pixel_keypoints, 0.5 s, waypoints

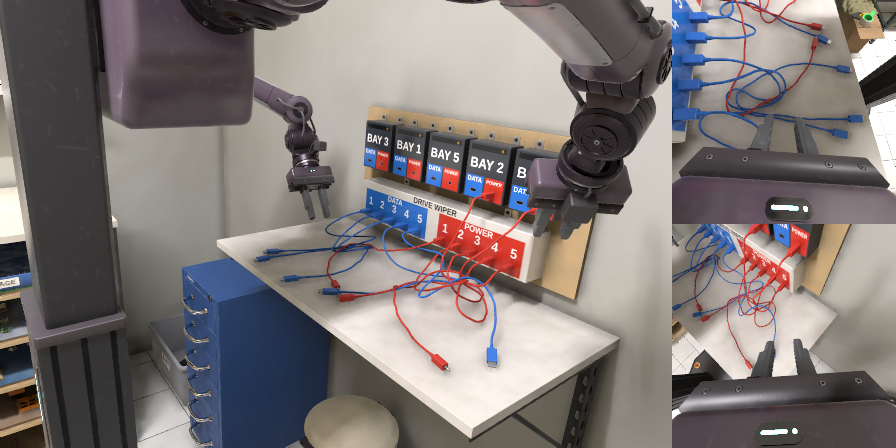R 308 6 702, 5 56 83, 99 9 -13, 27. L -42 -26 1233, 25 93 -27, -89 11 -44, 30. Base. Camera 453, 5 -95 -31

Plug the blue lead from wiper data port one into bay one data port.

R744424500697503500731507500 L476426496461490501481493479 B500500500
